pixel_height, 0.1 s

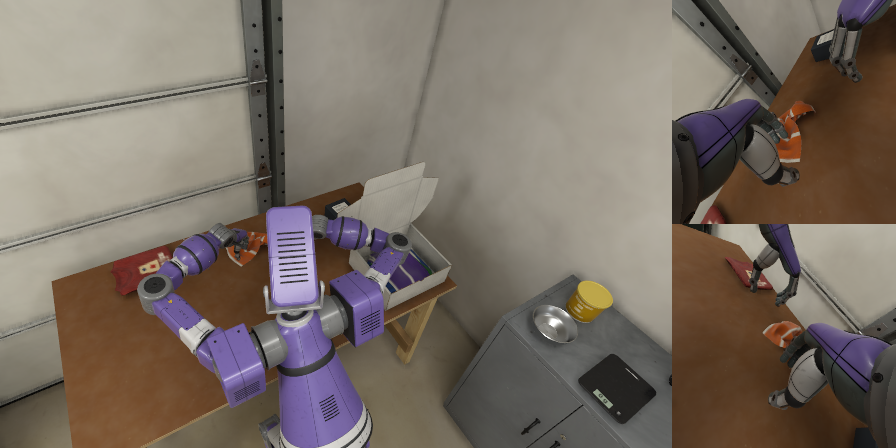R -83 1210 1051, -1 100 1, -87 -1 50, 50, tips 15 14 125, 21 79 126, 4 79 126, -13 80 122. L -280 1209 1044, 0 100 2, -19 2 -98, 50, tips 14 -14 124, 21 -79 126, 4 -79 125, -13 -80 122. Base. Camera 1390, 5 70 71, 100 -8 0

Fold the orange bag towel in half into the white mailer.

R289247166502518502501t500500500i500500500m500500500r500500500 L238250170503486500501t500500500i500500500m500500500r500500500 B500500500
